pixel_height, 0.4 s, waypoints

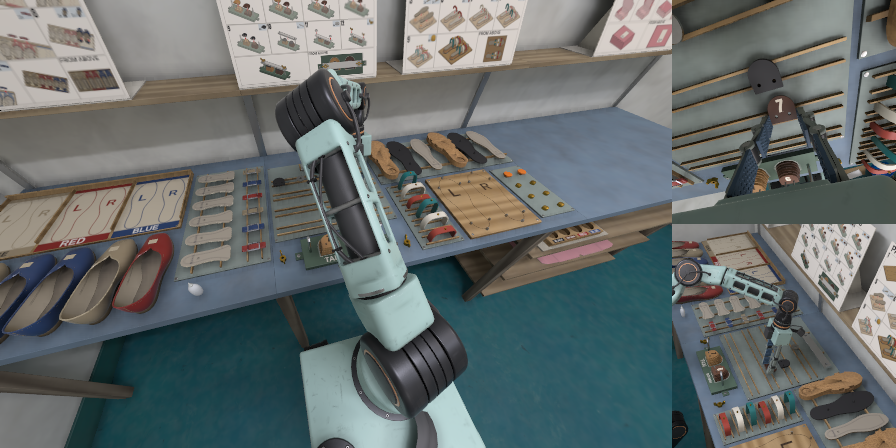R 62 514 580, 6 96 -28, 97 1 23, 44. Base. Camera 552, 0 77 64, 100 0 0

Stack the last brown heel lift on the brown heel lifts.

R355192072509500502489
